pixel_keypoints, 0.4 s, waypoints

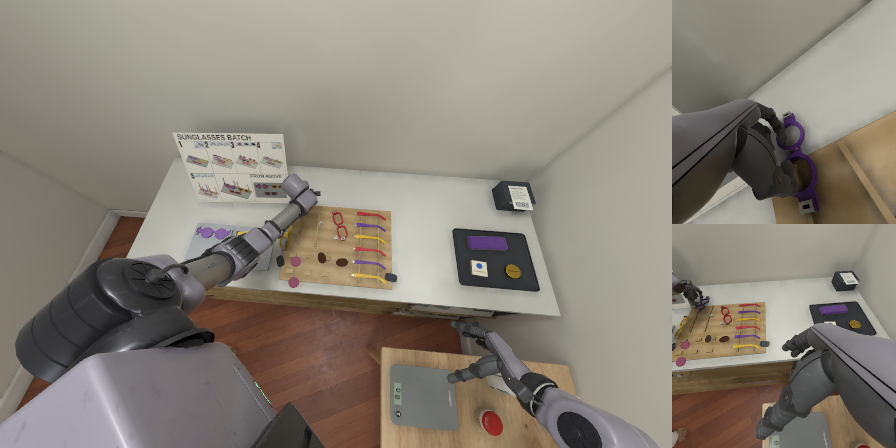R 268 282 511, -57 38 73, 44 -61 66, 96, tips 15 -12 123, 26 105 124, 5 106 125, -16 106 122, -40 102 103. L -138 -105 1016, -3 57 82, 2 82 -57, 16, tips 16 -25 108, 23 -68 110, 5 -43 74, -11 -41 66, -27 -38 60. Base. Head 46 65. Camera 1727, 0 -42 -91

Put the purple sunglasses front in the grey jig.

R680690500t500500500i500500500r500500500 L468438517469472514469460520t500500500i500500500m500500501r500500500l500500500 B500500500
